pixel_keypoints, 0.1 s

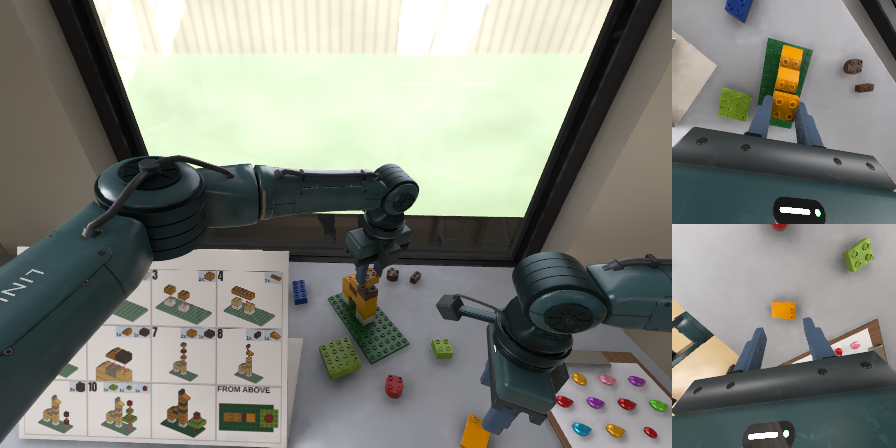R 214 243 376, 0 85 53, 38 -49 78, 51. L 67 102 553, -9 74 66, 88 -25 40, 30. Base. Camera 1253, 0 -86 -52

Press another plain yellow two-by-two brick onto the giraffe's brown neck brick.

R684682500 L544517508536577496527582518 B500500500
